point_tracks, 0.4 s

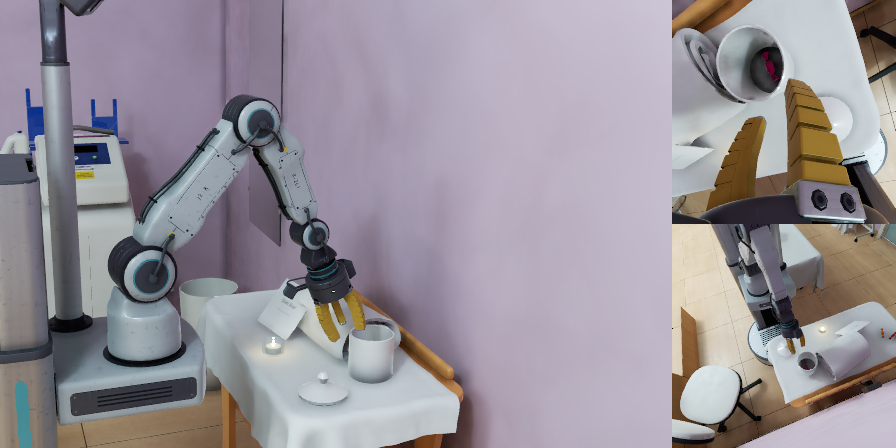R 21 224 1804, 31 85 43, 23 37 -90, 46. Camera 1584, 3 -97 -26
0: (327.5, 281.7, 1.753)
1: (341.3, 320.4, 1.833)
2: (348.7, 335.2, 1.774)

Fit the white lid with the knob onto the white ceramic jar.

0: (307.2, 295.5, 1.723)
1: (321.2, 335.3, 1.802)
2: (339.3, 343.2, 1.751)
